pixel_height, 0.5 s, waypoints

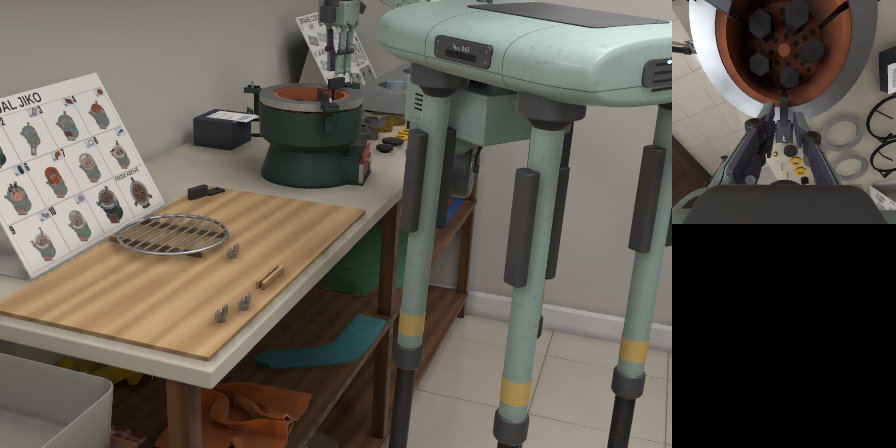R 14 357 2036, 0 100 0, -74 0 67, 24. Base. Camera 606, 1 35 94, 100 -3 0

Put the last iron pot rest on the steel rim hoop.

R336063250500500500500 B557487465
